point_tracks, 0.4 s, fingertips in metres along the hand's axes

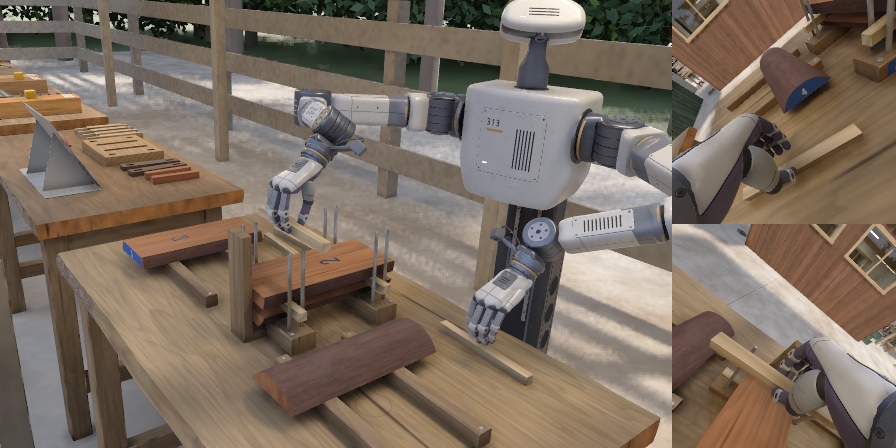R -88 3 1252, -8 96 26, -75 11 -65, 15, tips 16 31 124, 21 62 125, 4 61 124, -13 60 121, -28 59 109. L 299 218 1245, -11 93 36, 83 -12 55, 27, tips 15 -26 124, 21 -68 125, 4 -68 126, -12 -68 121, -28 -71 109. Base. Camera 688, 3 -93 -35
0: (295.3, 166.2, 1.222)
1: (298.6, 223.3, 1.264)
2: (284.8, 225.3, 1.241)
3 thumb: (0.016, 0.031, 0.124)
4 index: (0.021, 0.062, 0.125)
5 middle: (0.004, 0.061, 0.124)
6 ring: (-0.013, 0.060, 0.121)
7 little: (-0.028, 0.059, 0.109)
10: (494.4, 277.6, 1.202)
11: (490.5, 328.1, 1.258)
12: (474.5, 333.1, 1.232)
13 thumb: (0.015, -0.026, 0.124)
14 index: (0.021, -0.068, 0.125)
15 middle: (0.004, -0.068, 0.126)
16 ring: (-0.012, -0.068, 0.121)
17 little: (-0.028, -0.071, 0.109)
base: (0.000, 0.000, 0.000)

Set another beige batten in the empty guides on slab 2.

0: (274.4, 169.9, 1.228)
1: (275.1, 227.1, 1.265)
2: (267.0, 228.2, 1.251)
3 thumb: (0.015, 0.047, 0.119)
4 index: (0.021, 0.053, 0.122)
5 middle: (0.004, 0.059, 0.123)
6 ring: (-0.012, 0.056, 0.120)
10: (494.6, 277.7, 1.201)
11: (490.6, 328.2, 1.258)
12: (474.6, 333.1, 1.232)
13 thumb: (0.015, -0.026, 0.125)
14 index: (0.021, -0.069, 0.125)
16 ring: (-0.012, -0.069, 0.122)
17 little: (-0.027, -0.071, 0.109)
